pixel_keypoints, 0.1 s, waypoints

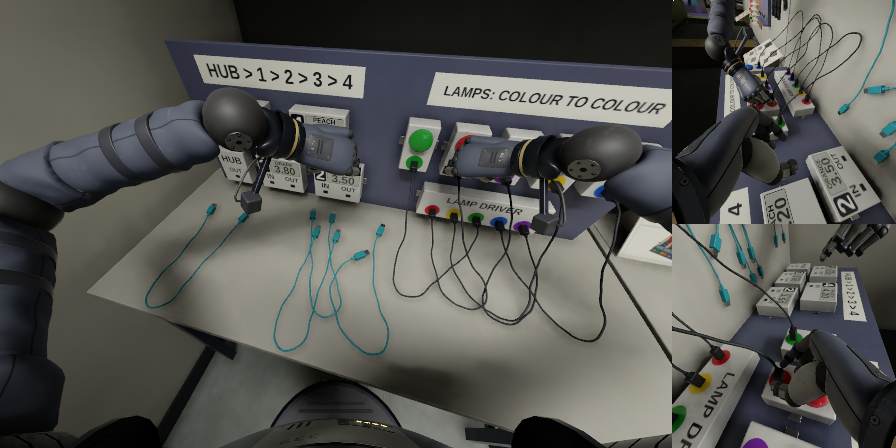R 280 -115 508, 19 -9 98, -97 -19 17, 12, tips 16 27 124, 15 66 125, 7 44 67, -10 41 60, -22 41 54. L 9 -112 457, 19 -9 98, -97 -20 17, 18, tips 15 -24 124, 15 -70 125, 6 -43 74, -10 -40 66, -22 -39 60. Base. Head 0 48. Camera 1323, 0 -67 -74

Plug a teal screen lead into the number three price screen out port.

R648406463632423470613419473t499496500i500504500m500500504r500500503l501499502 L487409542494422530509426533t500500500i500501500m500501499r500500499l500500500 E499498
